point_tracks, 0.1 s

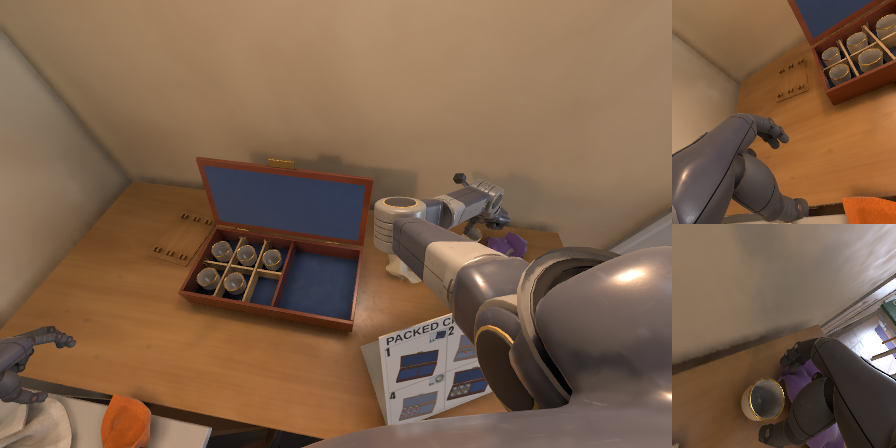R 460 8 844, 0 60 80, 92 -32 24, 77, tips 15 1 124, 24 93 126, 6 93 126, -10 41 66, -22 39 60. L -529 269 486, 0 60 80, 13 79 -59, 72, tips 15 -3 124, 24 -90 126, 7 -91 125, -10 -40 66, -21 -39 59. Base. Head -19 53. Camera 1553, 0 -60 -80
0: (495.8, 200.5, 0.748)
1: (465.5, 230.3, 0.832)
2: (489.1, 220.6, 0.856)
3: (0.015, 0.001, 0.124)
4: (0.024, 0.093, 0.126)
5: (0.006, 0.093, 0.126)
6: (-0.010, 0.041, 0.066)
7: (-0.022, 0.039, 0.060)
10: (-18.9, 354.8, 0.390)
11: (37.2, 397.0, 0.459)
12: (63.1, 341.0, 0.514)
13: (0.015, -0.003, 0.124)
14: (0.024, -0.090, 0.126)
15: (0.007, -0.091, 0.125)
16: (-0.010, -0.040, 0.066)
17: (-0.021, -0.039, 0.059)
base: (0.000, 0.000, 0.000)
head: (-0.330, 0.927)

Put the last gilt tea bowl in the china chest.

0: (495.3, 201.1, 0.750)
1: (465.2, 230.7, 0.834)
2: (488.7, 221.0, 0.858)
4: (0.024, 0.092, 0.126)
5: (0.006, 0.092, 0.126)
6: (-0.010, 0.041, 0.065)
7: (-0.021, 0.039, 0.060)
10: (-19.1, 354.8, 0.390)
11: (37.1, 397.0, 0.459)
12: (63.0, 341.1, 0.514)
14: (0.024, -0.089, 0.125)
15: (0.006, -0.091, 0.125)
